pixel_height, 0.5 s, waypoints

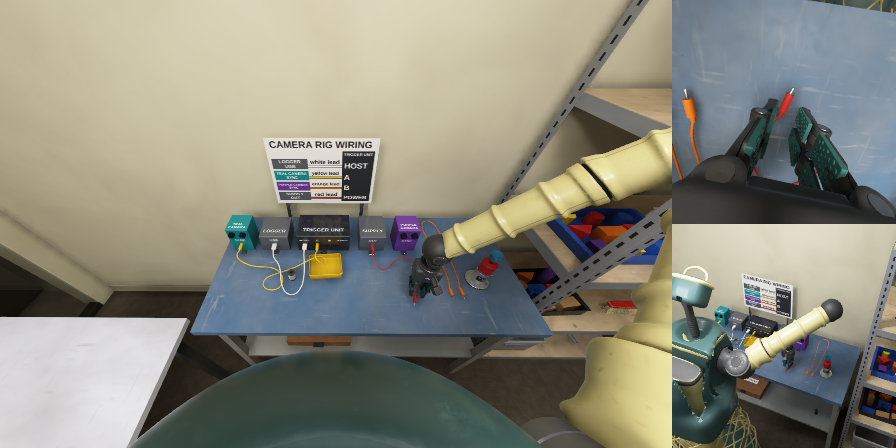R 288 731 392, 1 100 2, -98 0 18, 26. Base. Camera 780, 0 72 70, 100 0 0

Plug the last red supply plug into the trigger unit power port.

R415291022500513500500 B500500500
